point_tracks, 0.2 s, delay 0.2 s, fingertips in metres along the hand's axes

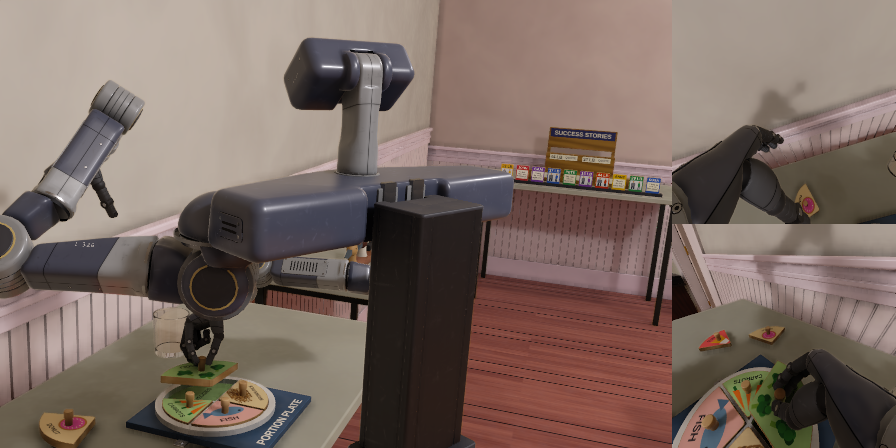R -281 282 1501, 2 92 -40, -100 -2 -10, 10, tips 15 32 124, 24 57 125, 6 57 125, -10 43 56, -22 42 51. L -456 -27 1285, 1 85 52, 98 9 -17, 96, tips 15 12 123, 21 -106 124, 4 -106 125, -13 -107 122, -28 -104 102. Base. Camera 716, 5 -97 -22
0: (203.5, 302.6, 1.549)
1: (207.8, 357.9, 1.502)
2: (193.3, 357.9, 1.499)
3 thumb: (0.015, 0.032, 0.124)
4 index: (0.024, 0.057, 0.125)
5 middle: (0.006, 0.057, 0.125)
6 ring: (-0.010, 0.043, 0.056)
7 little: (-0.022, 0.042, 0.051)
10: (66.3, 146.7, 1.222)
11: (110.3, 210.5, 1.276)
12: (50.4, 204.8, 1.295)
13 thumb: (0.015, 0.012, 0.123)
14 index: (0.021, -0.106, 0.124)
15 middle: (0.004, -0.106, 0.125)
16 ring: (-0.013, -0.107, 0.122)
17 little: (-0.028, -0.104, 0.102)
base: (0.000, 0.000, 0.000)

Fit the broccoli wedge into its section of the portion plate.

0: (203.1, 309.8, 1.551)
1: (206.7, 365.1, 1.505)
2: (197.0, 365.3, 1.503)
3 thumb: (0.017, 0.046, 0.120)
4 index: (0.023, 0.051, 0.124)
5 middle: (0.006, 0.052, 0.123)
7 little: (-0.021, 0.041, 0.052)
10: (66.5, 146.7, 1.222)
11: (110.4, 210.5, 1.275)
12: (50.5, 204.8, 1.295)
